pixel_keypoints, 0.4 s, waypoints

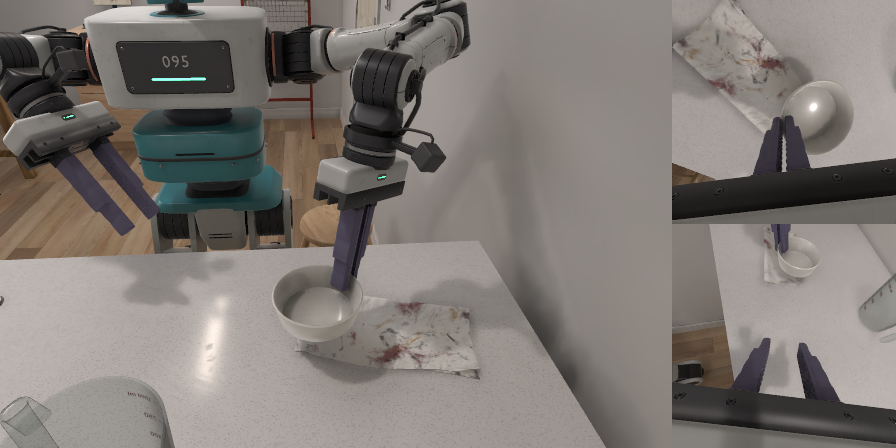R -283 -11 592, 58 79 20, -31 44 -84, 42. L 11 73 569, -17 91 38, -63 20 -75, 6. Camera 453, 1 -83 -55

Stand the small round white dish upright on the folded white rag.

R242383501316474501285502501 L584466532560588534567580525
